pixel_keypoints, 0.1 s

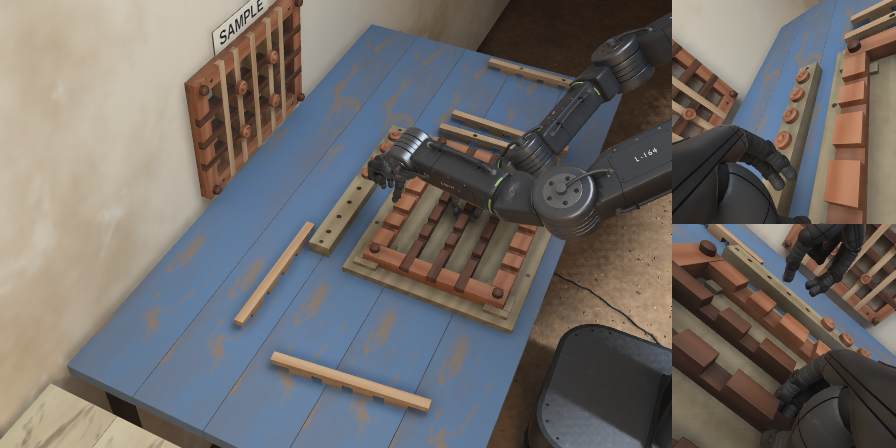R 265 -18 1542, -5 74 67, -89 -34 30, 13, tips 13 25 105, 20 51 106, 6 52 105, -9 36 47, -19 35 43. L 110 -67 1503, -1 71 71, 31 67 -67, 30, tips 13 -18 105, 20 -61 106, 5 -61 105, -9 -33 56, -18 -33 50. Base. Camera 1102, 1 -71 -71

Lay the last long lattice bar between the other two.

R638416501632488502623483499t501504499i500497499m499498500r500500500l500500500 L558378500559462499549436501t500500500i500500500m500500500r500500500l500500500 B500500500
